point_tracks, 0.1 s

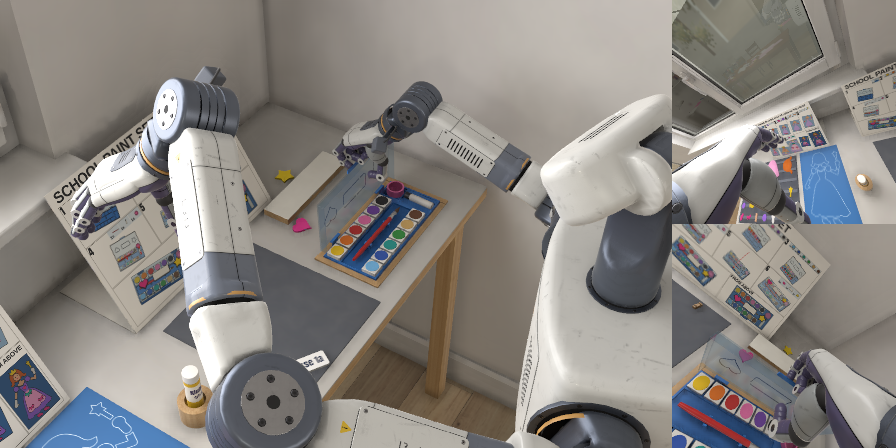R 49 -96 1819, 1 72 70, -85 -37 39, 19, tips 17 24 106, 17 71 108, 6 43 74, -10 40 66, -21 39 59. L -244 1 1147, 1 72 69, 98 14 -16, 96, tips 15 12 123, 21 -106 124, 4 -106 125, -13 -107 122, -28 -104 102. Base. Camera 1310, -1 -72 -69
0: (361.0, 124.6, 1.735)
1: (368.8, 176.8, 1.811)
2: (351.8, 170.0, 1.826)
3: (0.017, 0.024, 0.106)
4: (0.017, 0.071, 0.108)
5: (0.006, 0.043, 0.074)
6: (-0.010, 0.040, 0.066)
7: (-0.021, 0.039, 0.059)
10: (119.5, 147.5, 1.064)
11: (181.3, 230.2, 1.137)
12: (92.0, 217.1, 1.156)
13: (0.015, 0.012, 0.123)
14: (0.021, -0.106, 0.124)
15: (0.004, -0.106, 0.125)
16: (-0.013, -0.107, 0.122)
17: (-0.028, -0.104, 0.102)
base: (0.000, 0.000, 0.000)

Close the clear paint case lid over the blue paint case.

0: (375.0, 131.3, 1.726)
1: (376.6, 182.0, 1.807)
2: (359.9, 173.8, 1.819)
4: (0.017, 0.070, 0.107)
5: (0.005, 0.044, 0.074)
7: (-0.022, 0.039, 0.059)
10: (119.8, 147.1, 1.064)
11: (181.4, 229.8, 1.138)
12: (92.1, 216.8, 1.156)
